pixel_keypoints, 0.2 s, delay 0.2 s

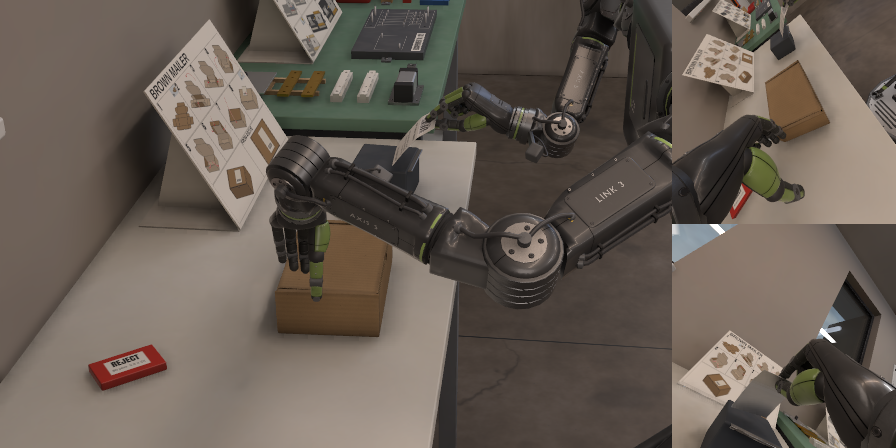R 177 -186 2019, -87 27 41, -42 -85 -32, 0, tips 15 44 123, 17 54 125, 7 45 63, -10 42 56, -22 41 51. L -30 73 1550, 4 93 37, 7 37 -93, 75, tips 15 -1 124, 21 -92 126, 4 -92 125, -12 -92 122, -28 -92 108. Base. Camera 1724, -4 -89 -45

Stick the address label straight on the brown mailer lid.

R640336460578375459573359459t502509497i502487494m500500500r500502499l500501500 L473457500479599501476559498t500500500i500501500m500500500r500500500l499499499 B500500500
